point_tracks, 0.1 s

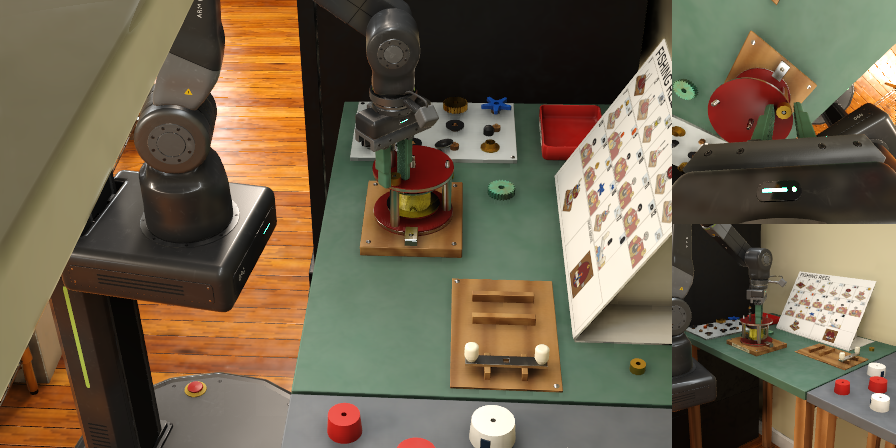R 90 -76 1695, 4 81 58, -80 37 -47, 27. Base. Camera 1041, -4 -81 -58
0: (392.5, 105.7, 1.626)
1: (404.9, 168.6, 1.706)
2: (381.3, 179.2, 1.684)
base: (0.000, 0.000, 0.000)

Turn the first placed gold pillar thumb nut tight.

0: (392.7, 105.5, 1.625)
1: (398.4, 171.4, 1.700)
2: (388.3, 175.9, 1.690)
